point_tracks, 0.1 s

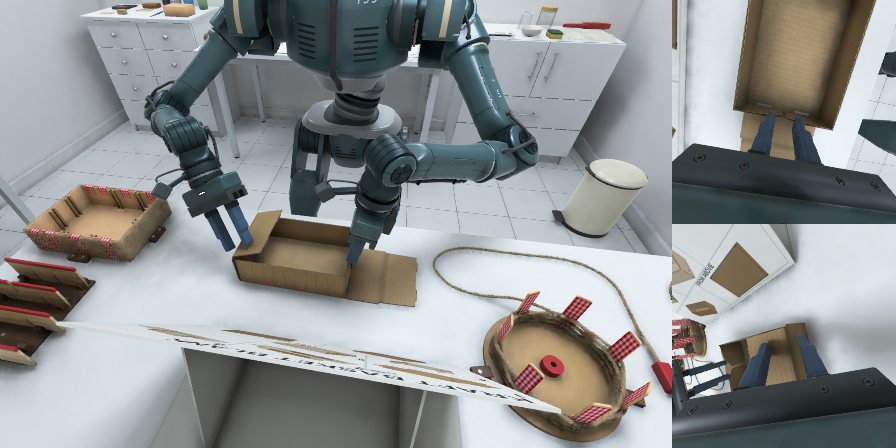R -188 33 623, 39 90 19, -83 25 49, 40. L 35 50 626, -21 69 69, 20 -66 72, 25. Base. Camera 527, 0 -74 -68
0: (207.3, 181.9, 0.601)
1: (247.3, 236.8, 0.608)
2: (225.8, 243.9, 0.638)
10: (371.7, 203.5, 0.543)
11: (355.2, 241.0, 0.642)
12: (351.5, 258.1, 0.610)
base: (0.000, 0.000, 0.000)

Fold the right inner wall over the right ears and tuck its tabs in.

0: (207.4, 182.6, 0.601)
1: (247.3, 237.4, 0.609)
2: (225.9, 244.4, 0.638)
10: (368.3, 207.1, 0.550)
11: (352.9, 244.1, 0.649)
12: (349.1, 260.9, 0.616)
